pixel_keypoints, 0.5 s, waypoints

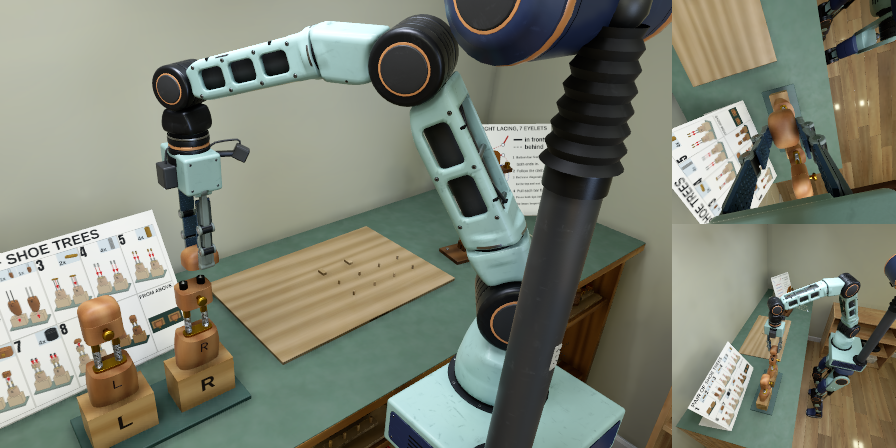R -234 44 935, -4 89 46, 61 38 -69, 42. Base. Camera 811, 3 -88 -47

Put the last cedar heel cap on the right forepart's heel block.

R353450500353537496366556503 B500500500
